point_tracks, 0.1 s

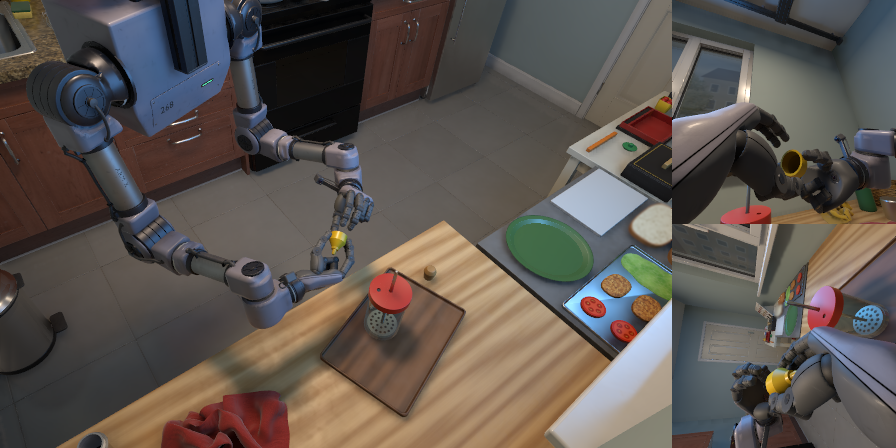R 3 38 988, 27 -85 45, 87 42 27, 31, tips 15 24 124, 23 70 125, 5 70 125, -12 43 56, -28 40 51. L 11 9 1003, -27 85 -44, -42 31 85, 54, tips 15 -12 124, 24 -81 125, 5 -82 125, -11 -40 67, -27 -38 59. Base. Camera 998, 7 -67 -74
0: (321.1, 288.9, 0.934)
1: (326.3, 235.2, 0.981)
2: (346.0, 244.6, 0.995)
3: (0.015, 0.024, 0.124)
4: (0.023, 0.070, 0.125)
5: (0.005, 0.070, 0.125)
6: (-0.012, 0.043, 0.056)
7: (-0.028, 0.040, 0.051)
10: (353.0, 184.0, 1.056)
11: (332.9, 231.6, 1.035)
12: (346.8, 221.7, 0.971)
13: (0.015, -0.012, 0.124)
14: (0.024, -0.081, 0.125)
15: (0.005, -0.082, 0.125)
16: (-0.011, -0.040, 0.067)
17: (-0.027, -0.038, 0.059)
base: (0.000, 0.000, 0.000)

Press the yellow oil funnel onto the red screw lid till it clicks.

0: (321.1, 288.9, 0.934)
1: (329.2, 236.6, 0.983)
2: (343.1, 243.2, 0.993)
3: (0.016, 0.034, 0.122)
4: (0.023, 0.065, 0.124)
5: (0.005, 0.065, 0.124)
6: (-0.012, 0.042, 0.056)
7: (-0.027, 0.040, 0.052)
10: (351.3, 189.8, 1.049)
11: (331.0, 237.9, 1.028)
12: (344.9, 228.4, 0.964)
13: (0.015, -0.011, 0.124)
14: (0.024, -0.082, 0.125)
